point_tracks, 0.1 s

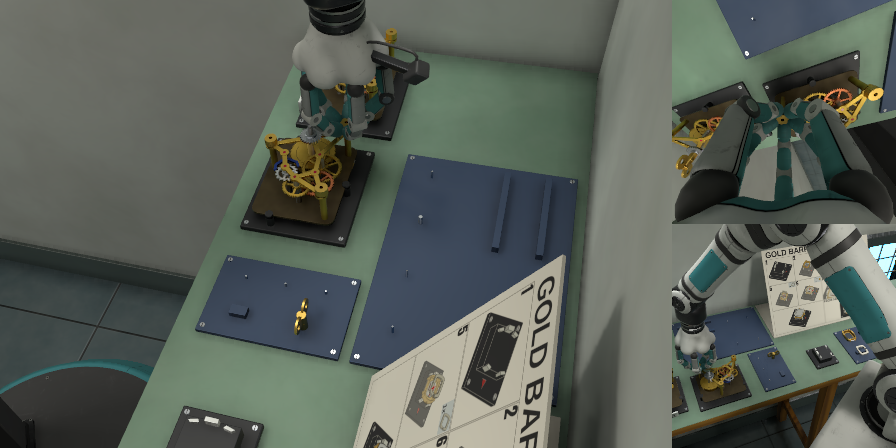R 11 -124 909, 6 63 78, -100 6 3, 11, tips 0 -15 145, 12 -4 145, 7 10 145, -8 11 144, -14 -4 145. Base. Camera 711, -6 -62 -78
0: (338.5, 40.4, 0.816)
1: (357.0, 120.1, 0.909)
2: (331.5, 121.8, 0.910)
3: (0.000, -0.015, 0.145)
4: (0.012, -0.004, 0.145)
5: (0.007, 0.010, 0.145)
6: (-0.008, 0.011, 0.144)
7: (-0.014, -0.004, 0.145)
base: (0.000, 0.000, 0.000)

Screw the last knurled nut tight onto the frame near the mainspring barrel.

0: (338.4, 40.0, 0.814)
1: (351.7, 122.1, 0.906)
2: (336.4, 118.3, 0.911)
3: (0.000, -0.012, 0.144)
4: (0.008, -0.003, 0.143)
5: (0.005, 0.006, 0.143)
6: (-0.007, 0.009, 0.143)
7: (-0.009, -0.003, 0.143)
